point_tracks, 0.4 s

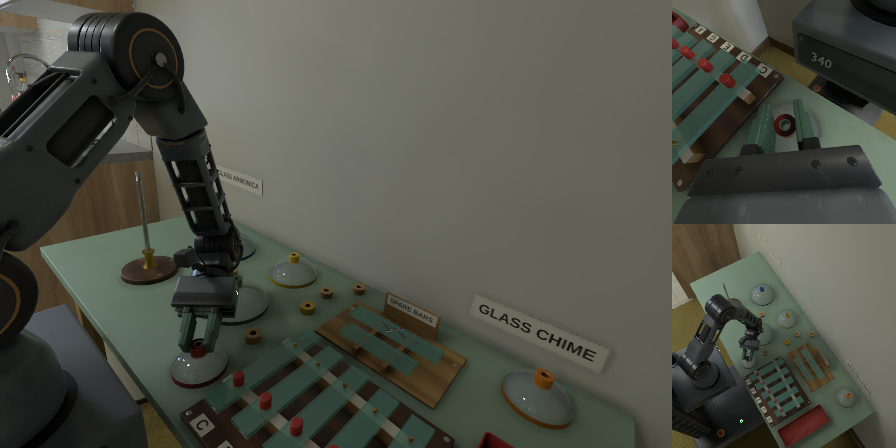R -219 186 532, 4 78 -62, -99 -4 -11, 25. Camera 439, 8 -93 -36
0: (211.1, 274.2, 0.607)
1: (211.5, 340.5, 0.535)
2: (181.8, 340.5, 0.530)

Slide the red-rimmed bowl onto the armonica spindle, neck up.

0: (195.5, 239.8, 0.593)
1: (194.7, 302.7, 0.524)
2: (180.6, 303.6, 0.519)
